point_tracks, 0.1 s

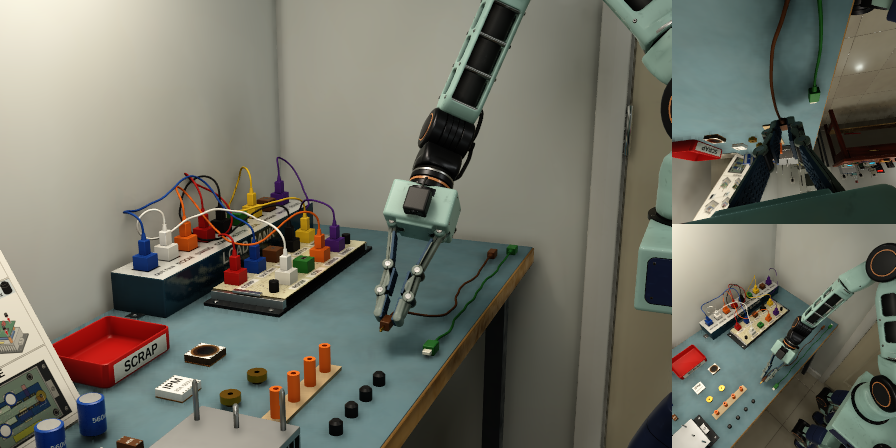R 76 115 1158, -31 88 -36, 92 19 -33, 13. Base. Camera 479, -1 -96 -27
0: (415.3, 229.7, 1.201)
1: (379.5, 304.3, 1.163)
2: (402.2, 309.7, 1.153)
base: (0.000, 0.000, 0.000)

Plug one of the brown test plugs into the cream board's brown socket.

0: (405.6, 194.5, 1.206)
1: (369.9, 269.1, 1.177)
2: (383.5, 273.8, 1.174)
